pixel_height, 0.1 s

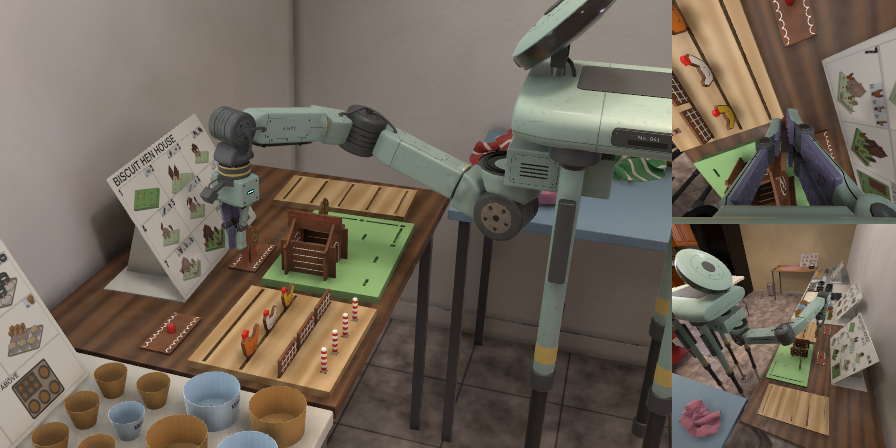R -196 787 1494, 0 100 0, -78 0 63, 6. Base. Camera 926, 0 45 89, 100 -1 0

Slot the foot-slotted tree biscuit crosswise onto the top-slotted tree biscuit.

R240225149500519500502 B500500500
